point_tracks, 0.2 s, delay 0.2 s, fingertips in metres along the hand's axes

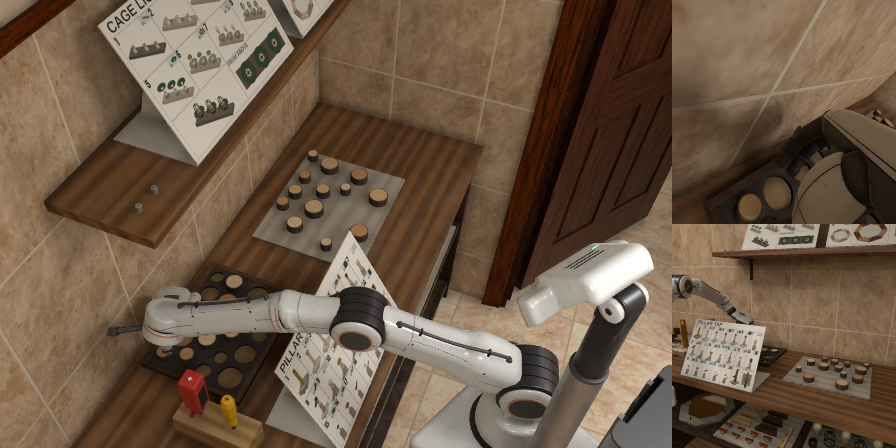R -407 266 1699, -10 65 75, -10 -76 64, 65, tips 21 24 176, 34 109 178, 9 109 178, -14 58 89, -31 56 80. Base. Camera 1523, 1 -67 -74
0: (163.8, 304.1, 1.609)
1: (167.1, 347.0, 1.672)
2: (169.0, 317.2, 1.726)
3 thumb: (0.021, 0.024, 0.176)
4 index: (0.034, 0.109, 0.178)
5 middle: (0.009, 0.109, 0.178)
6 ring: (-0.014, 0.058, 0.089)
7 little: (-0.031, 0.056, 0.080)
base: (0.000, 0.000, 0.000)

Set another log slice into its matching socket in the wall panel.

0: (195.9, 275.4, 1.657)
1: (199.8, 318.3, 1.720)
2: (197.0, 290.4, 1.774)
3 thumb: (0.021, 0.023, 0.176)
5 middle: (0.009, 0.110, 0.178)
6 ring: (-0.014, 0.057, 0.093)
7 little: (-0.030, 0.056, 0.082)
